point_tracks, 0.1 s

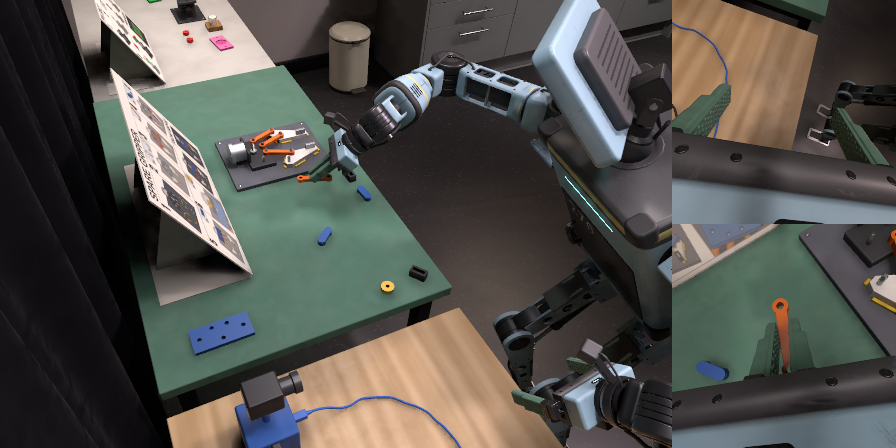R -53 -123 1336, -72 54 43, -9 -70 71, 12. L 340 252 860, -35 7 93, 87 -33 35, 110. Base. Camera 938, 1 -71 -70
0: (349.3, 144.8, 1.284)
1: (314.2, 177.7, 1.325)
2: (313.4, 169.7, 1.348)
10: (609.1, 397.5, 0.748)
11: (576.2, 362.8, 0.883)
12: (516.6, 398.2, 0.837)
base: (0.000, 0.000, 0.000)

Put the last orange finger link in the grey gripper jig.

0: (332.4, 134.4, 1.319)
1: (298.5, 164.7, 1.366)
2: (298.4, 159.9, 1.380)
10: (609.1, 397.8, 0.748)
11: (576.2, 363.1, 0.883)
12: (516.5, 398.5, 0.837)
